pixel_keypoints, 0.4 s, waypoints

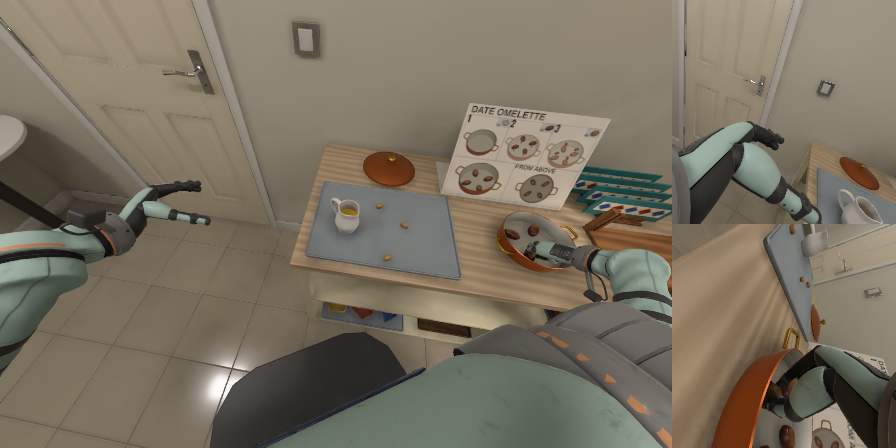R 584 87 664, 28 18 94, -79 -51 33, 6, tips 13 24 104, 14 49 106, 5 37 56. L -251 -40 411, 77 -7 63, 48 70 -52, 81, tips 13 10 103, 18 -89 104, 3 -89 105. Base. Camera 606, 3 -58 -81

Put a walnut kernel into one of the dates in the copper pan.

R721538500701547498688537502t500497500i500502500m500500500 L271467499368494499359441499 B500500500
